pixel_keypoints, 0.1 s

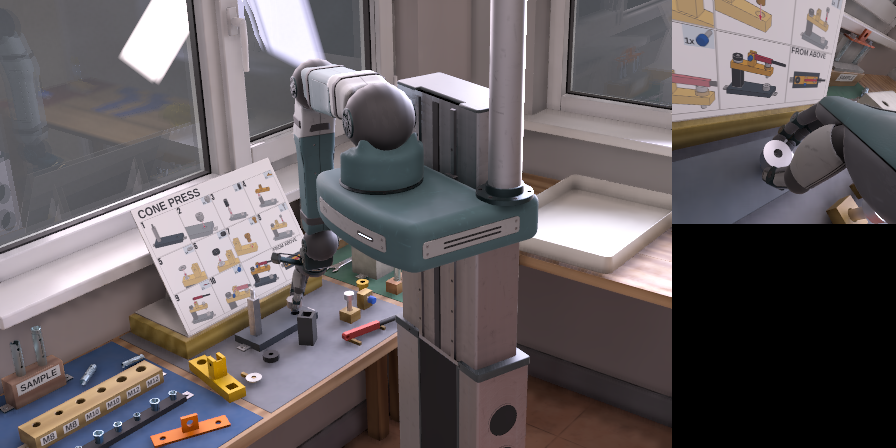R -93 176 2199, -24 89 39, 4 -39 92, 28, tips 15 25 124, 24 68 126, 7 68 125. Base. Camera 1070, -5 -92 -39

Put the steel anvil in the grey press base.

R472546500459618504460609498t502520495i498489497m500492498 B500500500
